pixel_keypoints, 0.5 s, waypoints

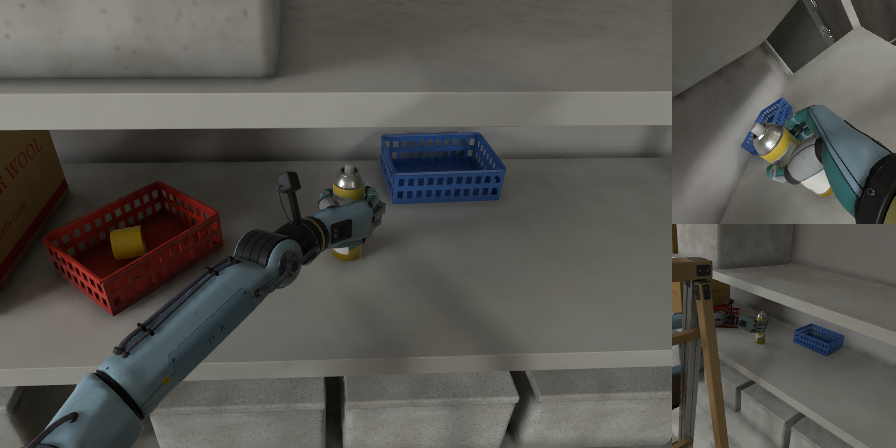R 24 -51 896, 3 -42 91, 100 1 -2, 52, tips 15 11 125, 21 78 126, 4 79 126, -13 78 122, -27 77 109. Camera 617, 1 -81 -59

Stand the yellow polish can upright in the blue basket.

R512498500497455500528456500t502533493i500483497m500488497r500497499l500496500
